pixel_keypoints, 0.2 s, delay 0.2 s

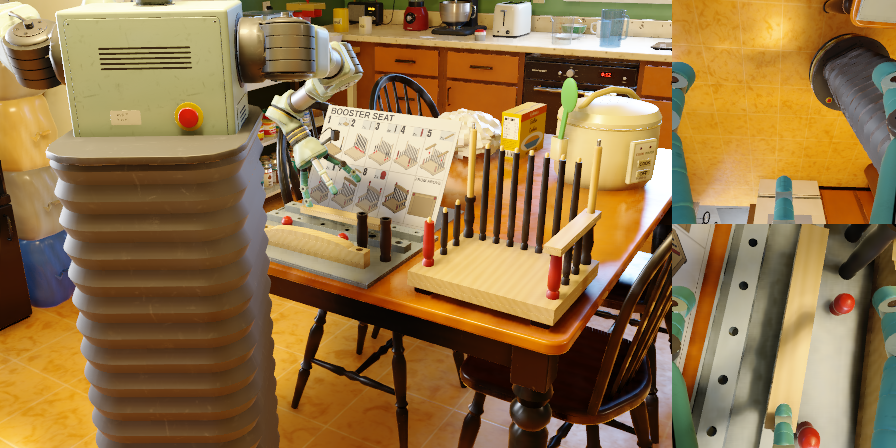R -7 -83 1854, 53 85 0, -73 45 -51, 142, tips 0 -82 147, 71 41 147, -71 40 146. L -547 -400 1736, 2 93 36, 100 -1 -2, 142, tips 0 82 147, 71 -41 147, -71 -41 147. Base. Camera 712, -2 -93 -36

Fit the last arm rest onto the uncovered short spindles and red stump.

R472403505519442505473484505t500500501i500500500m503500501 L264171500 B500500500
